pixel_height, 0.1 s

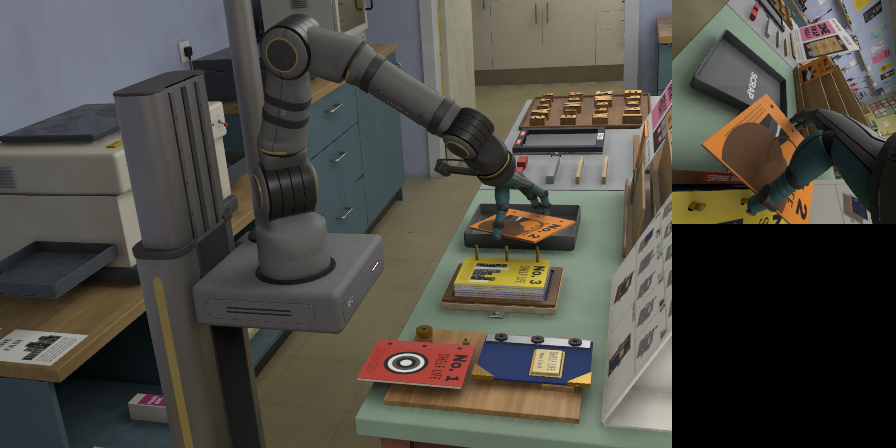R 261 505 1302, 8 99 -7, 77 -2 64, 81, tips 13 -18 99, 18 101 97, 3 101 99. Base. Camera 588, -3 34 94, 99 10 0

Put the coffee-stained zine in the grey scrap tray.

R532214084501532501500t500503501i500499501m500497501 B500500500
